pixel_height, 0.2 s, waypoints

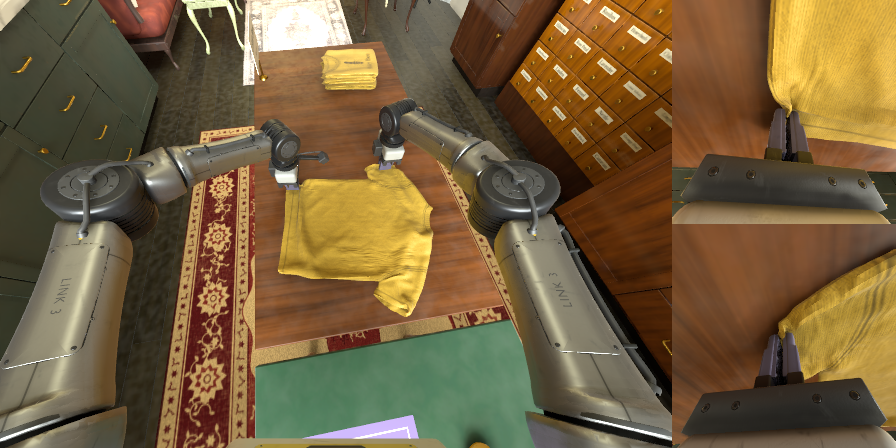R 156 560 484, 0 100 0, 12 0 -99, 4. L -132 560 406, 0 100 0, 2 0 -100, 3. Base. Head 0 64. Camera 574, 0 90 44, 100 0 0

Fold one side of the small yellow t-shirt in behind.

R384163018501500500501 L291184014500500500498 B500500500
